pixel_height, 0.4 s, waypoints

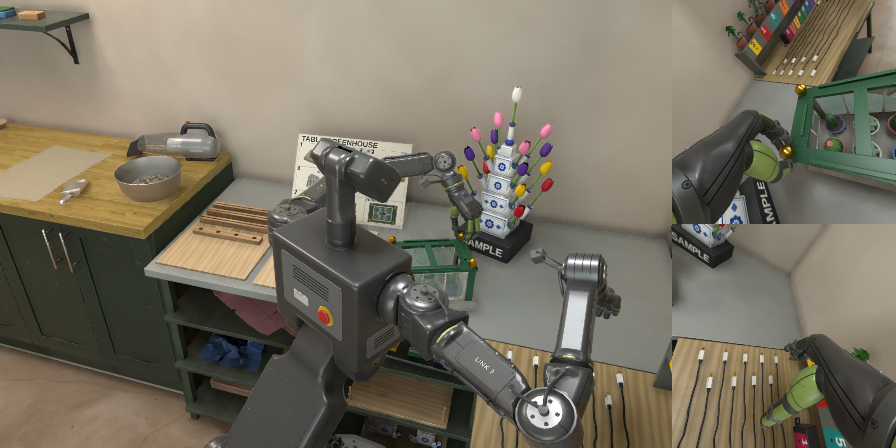R 515 811 899, 0 100 0, 74 0 67, 96, tips 15 -12 123, 21 106 124, 4 106 125, -13 107 122, -28 104 102. L 361 899 1375, 0 100 0, -64 0 77, 17, tips 16 -31 124, 24 -63 125, 6 -63 125, -10 -41 60, -22 -40 54. Base. Camera 1065, -1 53 85, 100 1 0

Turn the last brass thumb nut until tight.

R580321254t500500500 L461234166500547500485t499495499i499503499m500503499r500500500l500501500 B500500500
